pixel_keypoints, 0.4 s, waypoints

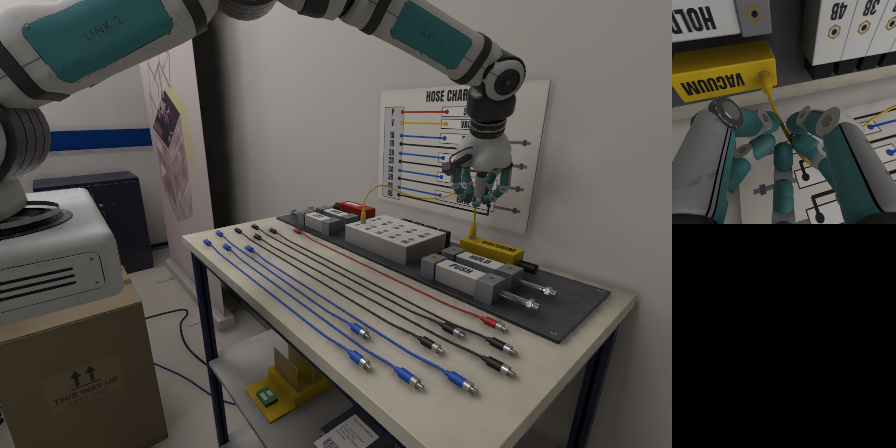R 295 -59 744, 14 74 66, 30 -67 68, 18, tips 0 -19 143, 16 -4 146, 10 13 145, -10 12 145, -16 -4 146. Base. Camera 324, -1 -95 -30

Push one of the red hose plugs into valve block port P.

R648353484640442480641422491t500498503i505498500m504506502r497506502l495498501 B500500500
